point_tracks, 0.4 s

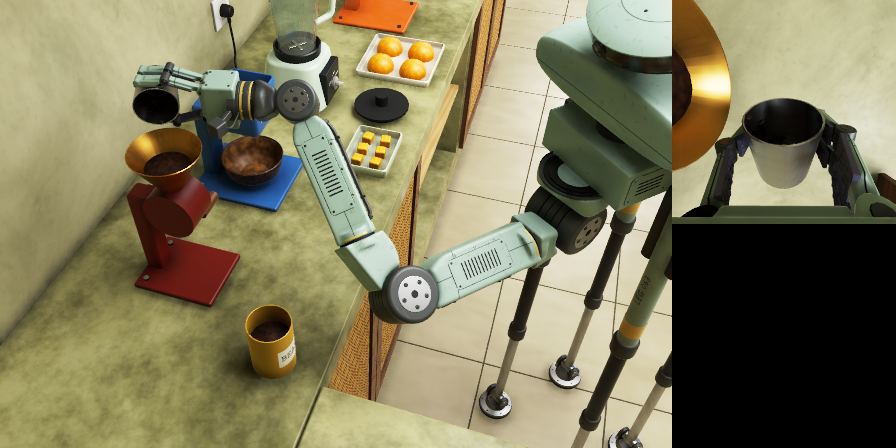R -307 -212 1167, -100 -5 7, -1 -66 -75, 70. Camera 1076, -2 -70 -72
0: (221.5, 98.7, 1.159)
1: (155.9, 116.6, 1.201)
2: (144.5, 73.6, 1.134)

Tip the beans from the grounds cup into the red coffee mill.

0: (222.4, 105.5, 1.156)
1: (155.5, 114.8, 1.196)
2: (144.6, 83.4, 1.121)
